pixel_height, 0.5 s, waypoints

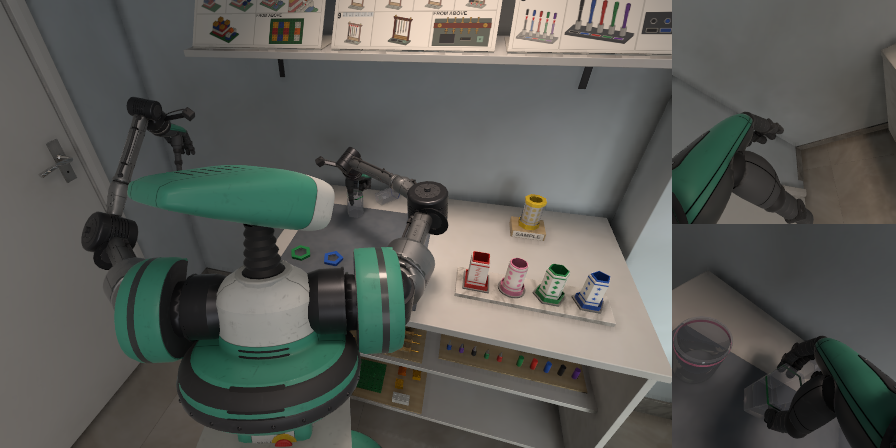R 32 707 1126, -1 100 0, 34 0 94, 48, tips 15 15 124, 24 77 125, 6 77 125, -10 40 63, -21 39 57. L -489 497 1048, 0 100 0, 1 0 -100, 96, tips 15 12 123, 21 -106 124, 4 -106 125, -13 -107 122, -28 -104 102. Base. Camera 784, -3 59 81, 100 5 0

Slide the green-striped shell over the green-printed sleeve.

R357194091500500500485t501522496i499488498m500488497r500500495l500501496 L184158286 B500500500
